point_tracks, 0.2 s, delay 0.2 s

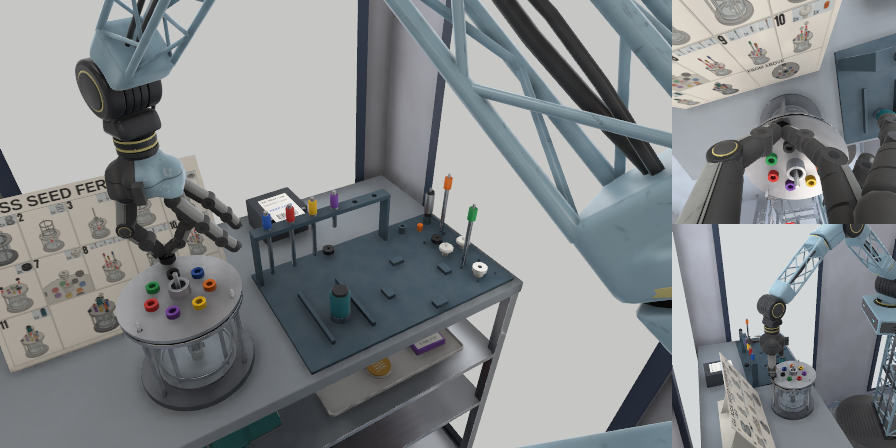R -292 35 782, 1 82 58, 98 -11 14, 0, tips 0 -15 176, 30 120 160, 0 5 177, -30 116 164. Camera 690, -1 -82 -58
0: (147.1, 182.8, 0.713)
1: (158.1, 244.3, 0.781)
2: (170.3, 243.0, 0.784)
3: (0.000, -0.015, 0.176)
4: (0.030, 0.120, 0.160)
5: (0.000, 0.005, 0.177)
6: (-0.030, 0.116, 0.164)

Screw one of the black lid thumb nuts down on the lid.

0: (146.2, 184.4, 0.713)
1: (158.5, 244.7, 0.784)
2: (169.4, 245.8, 0.781)
3: (0.000, -0.011, 0.175)
4: (0.030, 0.121, 0.160)
5: (0.000, 0.004, 0.177)
6: (-0.030, 0.122, 0.160)
